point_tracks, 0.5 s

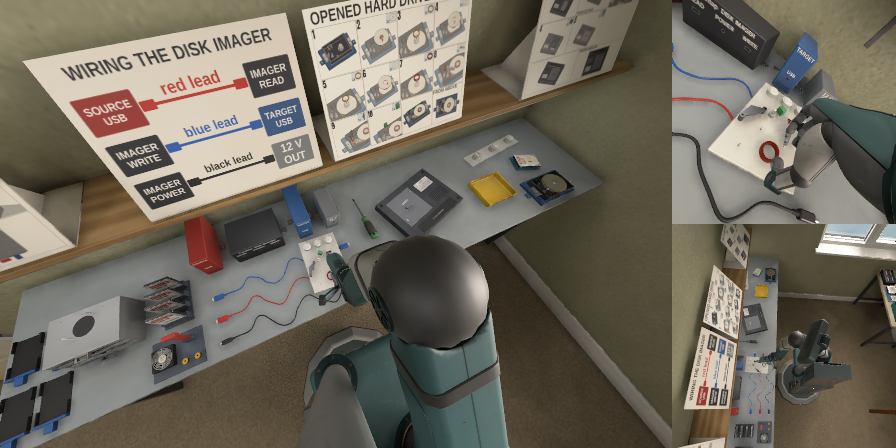R -12 168 775, -9 49 87, -27 -85 45, 28, tips 16 17 107, 16 76 107, 6 43 74. Base. Head 68 62. Camera 801, 0 -47 -88
0: (334.8, 259.4, 0.671)
1: (333.4, 278.1, 0.765)
2: (329.8, 264.9, 0.786)
3: (0.016, 0.017, 0.107)
4: (0.016, 0.076, 0.107)
5: (0.006, 0.043, 0.074)
base: (0.000, 0.000, 0.000)
head: (1.185, 1.083)

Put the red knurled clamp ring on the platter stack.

0: (333.0, 263.8, 0.696)
1: (332.0, 281.3, 0.790)
2: (328.3, 268.6, 0.811)
3: (0.016, 0.018, 0.107)
4: (0.016, 0.077, 0.107)
5: (0.006, 0.044, 0.074)
base: (0.000, 0.000, -0.001)
head: (1.184, 1.082)
